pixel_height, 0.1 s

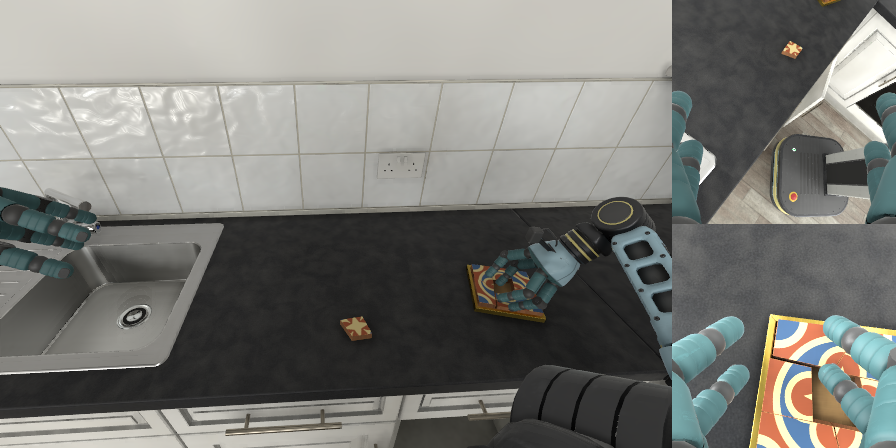R 340 459 424, -63 77 5, 7 0 100, 49, tips 19 -33 131, 19 33 131, -19 33 131, -19 -33 131. L -299 211 270, 72 63 28, 59 -34 -73, 112, tips 19 66 131, 19 -66 131, -19 -66 131, -19 66 131. Base. Camera 520, 0 58 82, 100 0 0

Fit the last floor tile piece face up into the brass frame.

R482284081500495502501t500500500i500500500m500500500r500500500 L071238310500500500500 B500500500
